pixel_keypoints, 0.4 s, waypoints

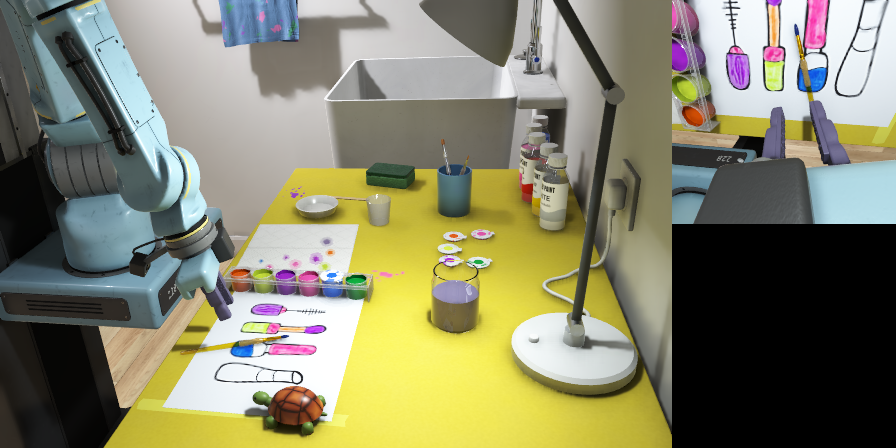R -155 103 872, 36 84 42, 7 42 -91, 26. Camera 510, -6 -91 -42

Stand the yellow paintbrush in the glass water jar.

R322538487364630490362658490
